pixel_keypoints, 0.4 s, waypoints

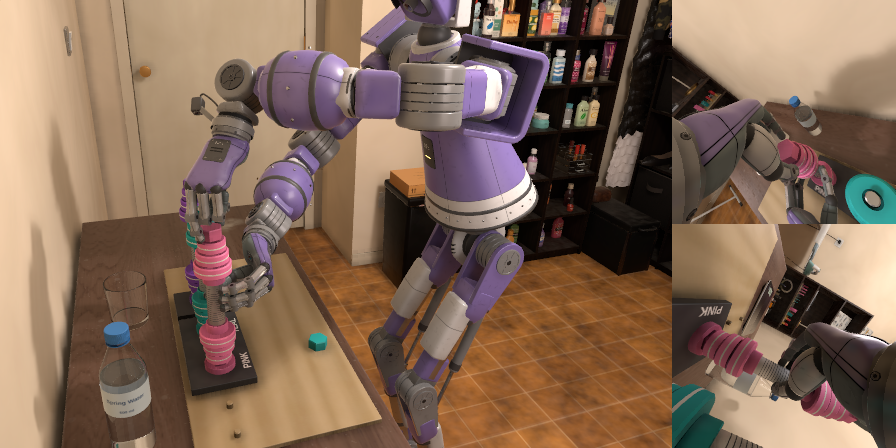R -191 122 958, -70 42 -58, 71 31 -63, 26, tips 15 26 125, 21 66 126, 4 67 125, -13 67 121. L -195 4 898, -3 90 43, 30 -40 87, 29, tips 15 -16 125, 15 -77 125, 6 -43 74, -10 -41 66. Base. Camera 677, 3 -91 -42

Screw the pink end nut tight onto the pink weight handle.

R439558500377601498391615501t500502500i500499500m500500500r500500500 L369392501371497490377508510t500487500i500513500m500500500r500501499 B499500500
